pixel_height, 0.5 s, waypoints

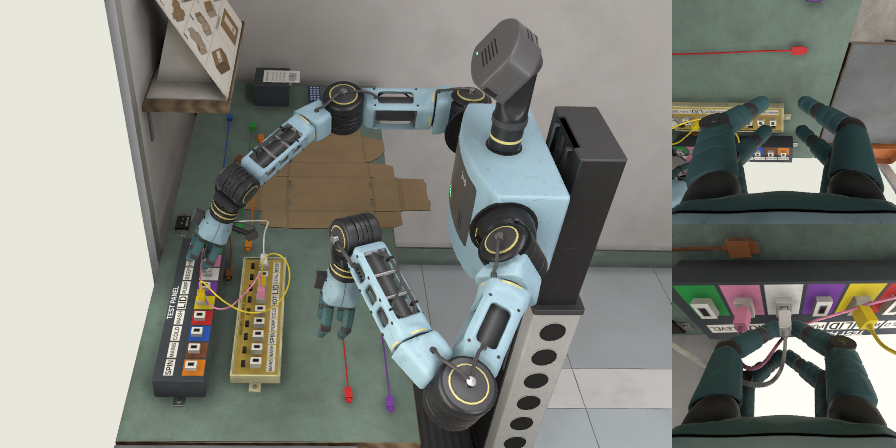R -264 1077 1162, -44 90 -6, 4 -4 -100, 4, tips 18 -9 130, 19 11 131, -19 5 128, -19 -4 129. L 28 991 903, -15 99 0, 2 0 -100, 28, tips 19 22 131, 19 -22 131, -19 -22 131, -19 22 131. Base. Camera 1173, 2 64 77, 100 -4 0

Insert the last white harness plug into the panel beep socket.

R198260086500500500496t500530479i500456463m500463466r500538466 L330322182500500500499t500499500i500500500m500500500r500500500 B500500500
